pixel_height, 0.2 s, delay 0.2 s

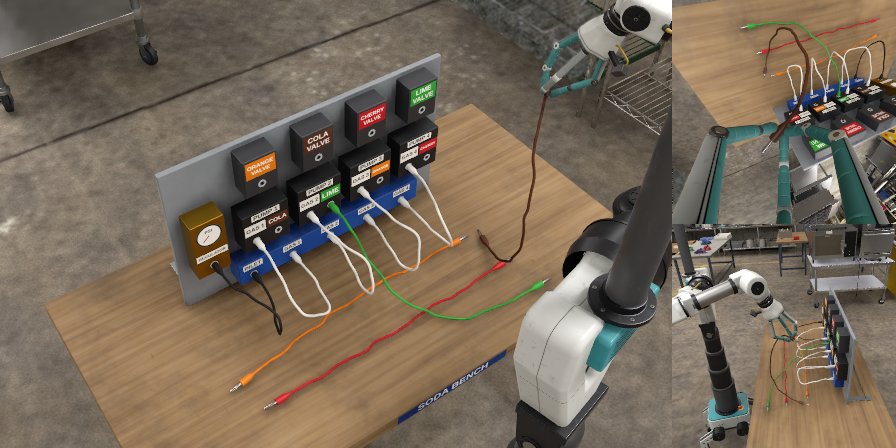R 419 1027 1345, -44 88 20, -88 -47 12, 7, tips 0 -17 199, 4 4 197, -6 3 197. Base. Camera 1492, -1 73 69, 100 1 0

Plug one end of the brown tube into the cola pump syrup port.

R487130398501476487511t501529488i489479491m504482496 B500500500
